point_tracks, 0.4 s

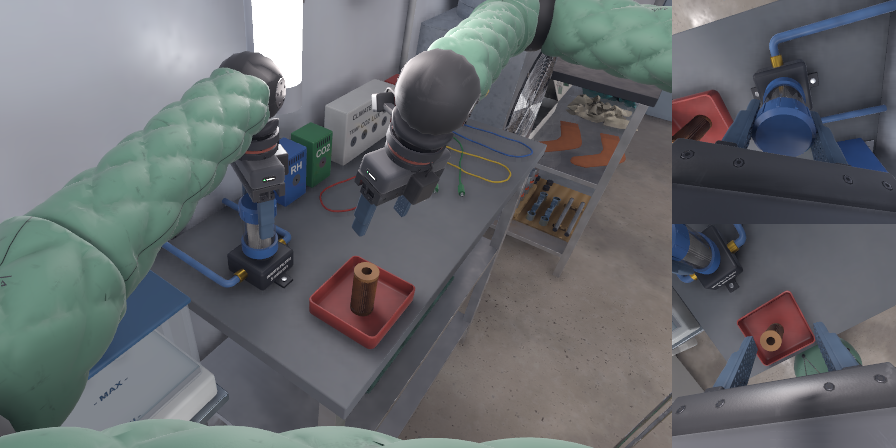R 64 -11 649, -20 61 76, 80 -35 49, 68. L -119 -9 712, -5 77 63, -45 -58 67, 55. Base. Camera 562, 6 -77 -64
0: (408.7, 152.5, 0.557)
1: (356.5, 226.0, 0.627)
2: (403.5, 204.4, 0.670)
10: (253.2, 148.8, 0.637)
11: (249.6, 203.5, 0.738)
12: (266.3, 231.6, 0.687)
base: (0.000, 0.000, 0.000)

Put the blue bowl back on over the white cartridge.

0: (408.7, 152.6, 0.557)
1: (356.5, 226.1, 0.627)
2: (403.5, 204.5, 0.670)
10: (252.9, 150.9, 0.637)
11: (262.4, 205.9, 0.738)
12: (252.3, 232.0, 0.689)
